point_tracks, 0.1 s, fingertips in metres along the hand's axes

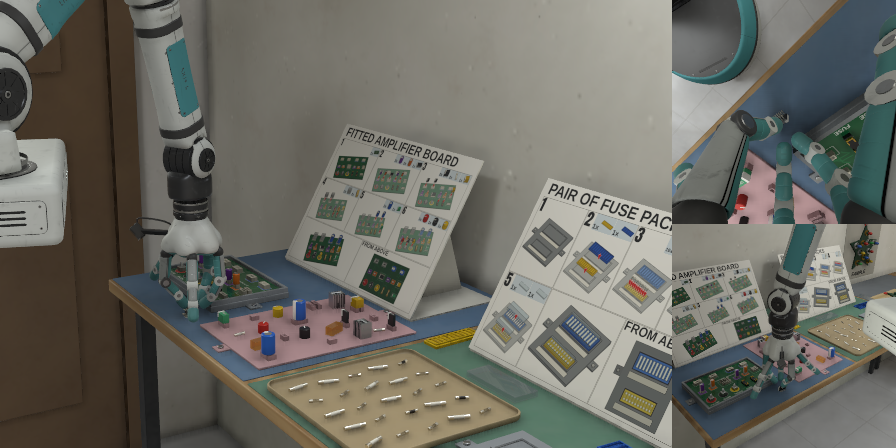R -247 131 1854, -1 96 27, 91 -11 41, 18, tips 0 -16 146, 113 -36 129, 10 14 147, -10 14 147, -110 -36 132. Base. Camera 650, 0 -96 -27
0: (190.5, 231.8, 1.821)
1: (182.1, 299.7, 1.846)
2: (203.0, 296.8, 1.861)
3 thumb: (0.000, -0.016, 0.146)
4 index: (0.113, -0.036, 0.129)
5 middle: (0.010, 0.014, 0.147)
6 ring: (-0.010, 0.014, 0.147)
7 little: (-0.110, -0.036, 0.132)
base: (0.000, 0.000, 0.000)

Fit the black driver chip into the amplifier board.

0: (188.2, 232.6, 1.820)
1: (179.8, 300.6, 1.844)
2: (200.9, 297.6, 1.860)
3 thumb: (0.000, -0.017, 0.146)
4 index: (0.113, -0.037, 0.129)
6 ring: (-0.010, 0.014, 0.146)
7 little: (-0.114, -0.037, 0.128)
